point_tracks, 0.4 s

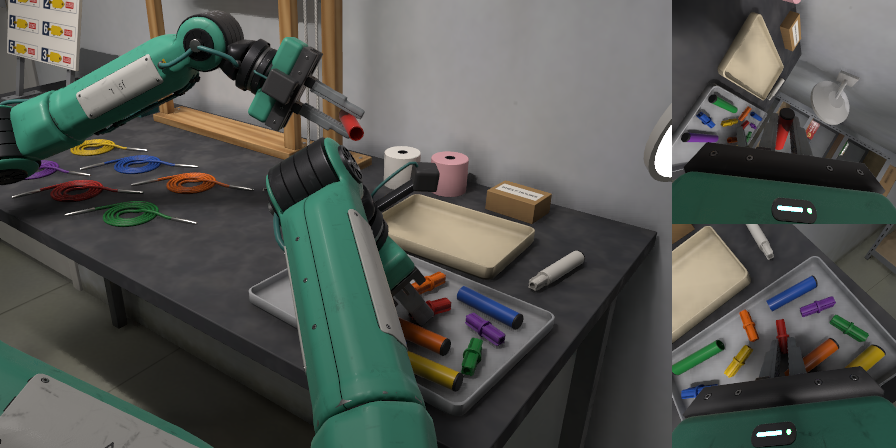R 91 94 736, 53 63 57, 38 42 -82, 12. L 18 -134 848, 87 50 1, 48 -82 -31, 18. Camera 435, -1 -89 -45
0: (361.4, 241.0, 0.667)
1: (408.8, 298.7, 0.749)
2: (422.6, 313.6, 0.722)
10: (268.5, 73.7, 0.847)
11: (355.6, 107.0, 0.842)
12: (341.5, 132.5, 0.854)

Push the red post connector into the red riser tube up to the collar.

0: (361.6, 230.7, 0.662)
1: (411.6, 292.5, 0.739)
2: (420.3, 301.6, 0.723)
10: (268.5, 73.8, 0.847)
11: (352.3, 113.0, 0.845)
12: (344.8, 126.6, 0.852)
